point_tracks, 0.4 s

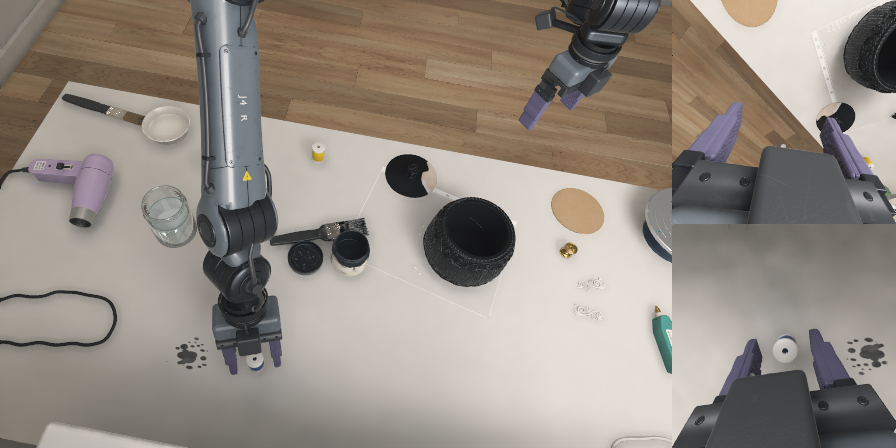R -131 219 732, 0 76 64, -98 12 -15, 58. L 380 -203 807, -8 48 87, -86 42 -30, 94. Base. Camera 799, 8 -48 -88
0: (244.6, 311.0, 0.654)
1: (278.1, 354.4, 0.738)
2: (229.4, 362.6, 0.726)
10: (586.3, 54.7, 0.702)
11: (525.1, 120.1, 0.789)
12: (570.9, 98.2, 0.824)
base: (0.000, 0.000, 0.000)

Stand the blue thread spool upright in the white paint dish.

0: (245.6, 313.2, 0.664)
1: (278.4, 355.9, 0.748)
2: (230.4, 364.0, 0.736)
10: (586.3, 54.7, 0.702)
11: (525.1, 120.1, 0.789)
12: (570.8, 98.3, 0.824)
